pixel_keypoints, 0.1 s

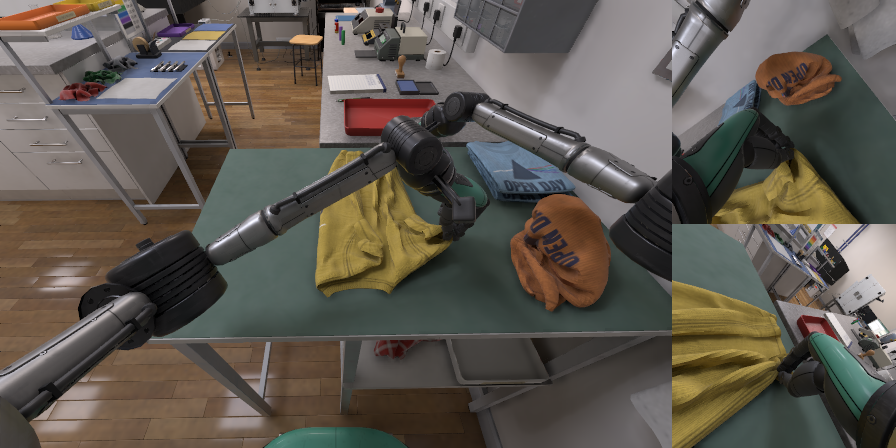R 148 -160 682, -3 56 83, -65 -64 41, 0, tips 11 46 122, 17 56 126, 4 56 127, -13 48 122, -27 50 110. L 207 16 487, 6 66 75, -96 24 -14, 0, tips 16 -41 125, 22 -52 126, 2 -47 125, -12 -47 122, -28 -49 110. Base. Head 0 42. Camera 1325, 0 -68 -74

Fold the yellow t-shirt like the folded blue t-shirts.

Rt507523488i502481492m501488494r500500500l500500500 L635450539609524533619520533t503465483i497520492m502507496r500500500l500500500 B500500500 E500501
